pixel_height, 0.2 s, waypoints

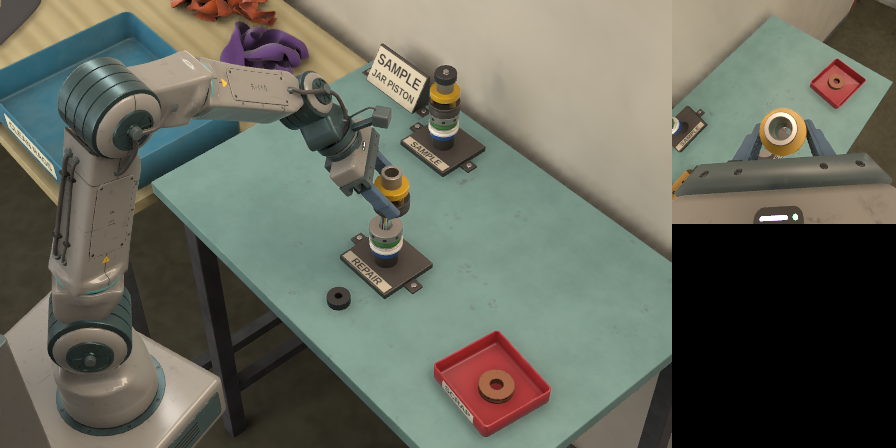R 41 1230 1210, 58 81 -8, -13 0 -99, 57. Camera 1455, -3 73 68, 100 4 0

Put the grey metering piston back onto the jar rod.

R386172232500497500490
